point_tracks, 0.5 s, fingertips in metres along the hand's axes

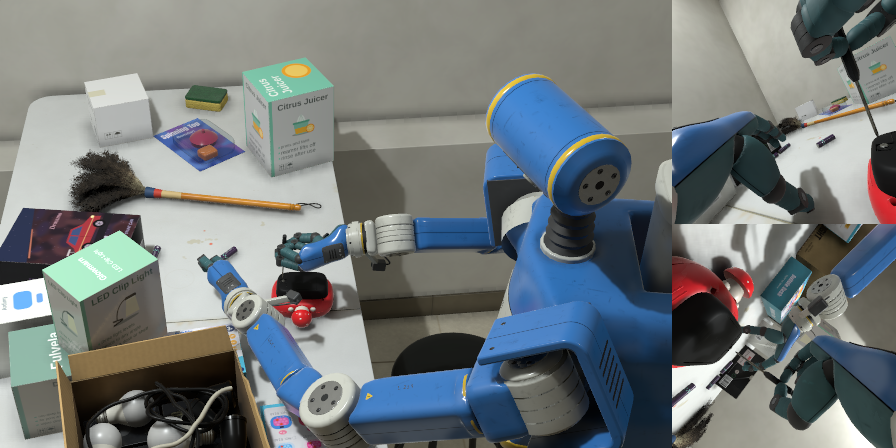R -105 38 1969, -78 -24 58, -61 49 -62, 0, tips 18 36 107, 19 54 108, 7 44 65. L -213 119 2017, -14 22 97, 60 80 -9, 85, tips 15 3 124, 21 -97 125, 4 -97 125. Base. Camera 1363, 0 -80 -60
0: (328.7, 259.9, 1.899)
1: (282.9, 240.6, 1.975)
2: (276.1, 246.0, 1.962)
3 thumb: (0.018, 0.036, 0.107)
4 index: (0.019, 0.054, 0.108)
5 middle: (0.007, 0.044, 0.065)
10: (227.2, 273.9, 1.902)
11: (240.5, 306.3, 2.013)
12: (208.5, 262.8, 2.022)
13 thumb: (0.015, 0.003, 0.124)
14 index: (0.021, -0.097, 0.125)
15 middle: (0.004, -0.097, 0.125)
base: (0.000, 0.000, 0.000)

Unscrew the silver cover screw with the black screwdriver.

0: (329.0, 262.7, 1.900)
1: (283.2, 243.4, 1.976)
2: (276.2, 248.8, 1.964)
3 thumb: (0.018, 0.039, 0.106)
4 index: (0.020, 0.050, 0.105)
10: (227.3, 273.8, 1.902)
11: (240.6, 306.3, 2.013)
12: (208.6, 262.7, 2.023)
